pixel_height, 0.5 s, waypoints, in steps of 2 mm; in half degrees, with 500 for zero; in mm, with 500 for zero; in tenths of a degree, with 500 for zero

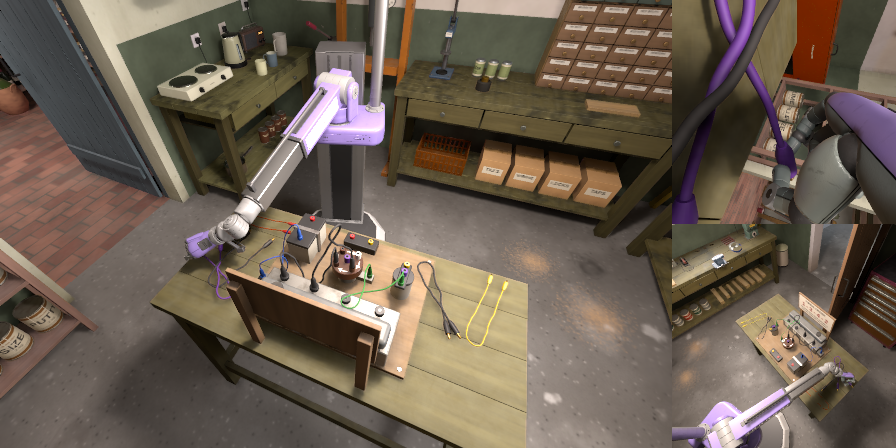R -542 879 726, -62 59 52, -64 0 -77, 0, tips 18 34 104, 19 60 104, 7 32 72, -8 29 65, -17 30 58. Base. Camera 1762, -2 72 69, 100 2 0

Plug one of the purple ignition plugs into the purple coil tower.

R185235492491495507500t501511493i503488493m500501498r500500497l500501500 B500500500
